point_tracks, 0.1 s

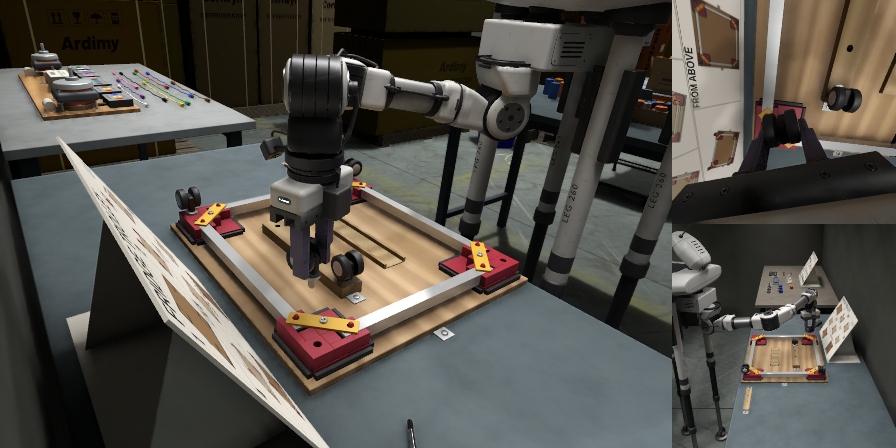R -32 49 599, -4 89 45, 55 -36 76, 37. Base. Camera 420, 5 -89 -45
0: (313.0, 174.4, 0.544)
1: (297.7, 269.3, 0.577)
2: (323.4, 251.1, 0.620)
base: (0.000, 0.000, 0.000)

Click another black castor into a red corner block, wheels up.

0: (315.8, 184.8, 0.523)
1: (309.3, 282.8, 0.556)
2: (317.0, 262.8, 0.598)
